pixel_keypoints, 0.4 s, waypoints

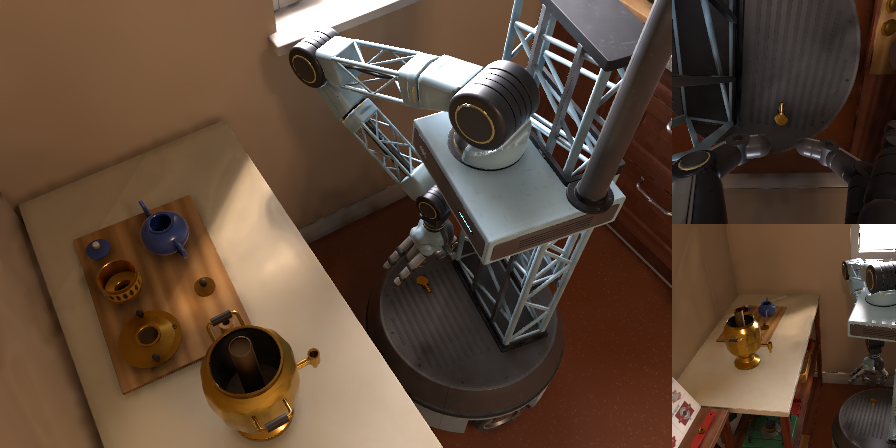R 270 105 1892, 5 59 80, -90 37 -22, 30, tips 0 -28 158, 30 125 157, 0 25 160, -30 125 157. Camera 2077, -4 -59 -81

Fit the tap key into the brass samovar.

R592548547596577544583584545t500501500i500501499m500501500r500500500
